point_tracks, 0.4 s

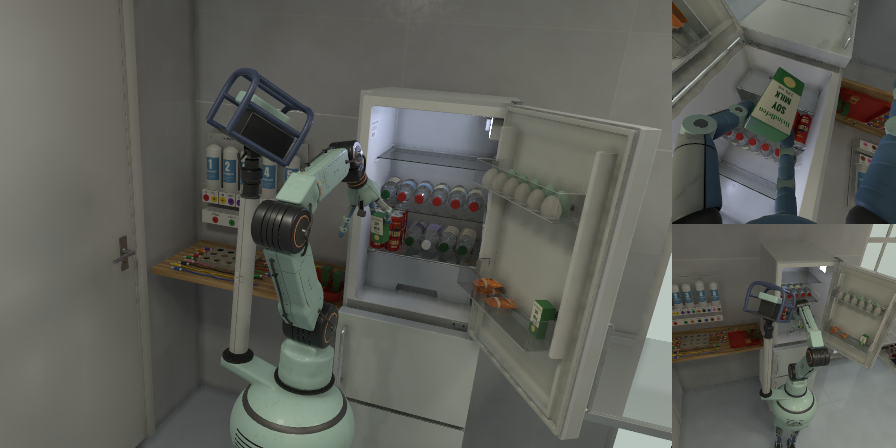R 115 -20 1476, 36 64 68, -78 -19 60, 97, tips 0 -45 148, 97 56 127, -7 9 147. Base. Camera 925, 7 -95 -31
0: (360.5, 188.3, 1.394)
1: (390.4, 219.8, 1.441)
2: (357.9, 212.6, 1.510)
3: (0.000, -0.045, 0.148)
4: (0.097, 0.056, 0.127)
5: (-0.007, 0.009, 0.147)
base: (0.000, 0.000, 0.000)

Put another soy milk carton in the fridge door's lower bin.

0: (360.6, 188.3, 1.393)
1: (388.4, 219.2, 1.444)
2: (360.0, 213.0, 1.505)
3: (0.000, -0.035, 0.146)
4: (0.098, 0.056, 0.126)
5: (-0.003, -0.002, 0.143)
base: (-0.018, -0.061, -0.173)
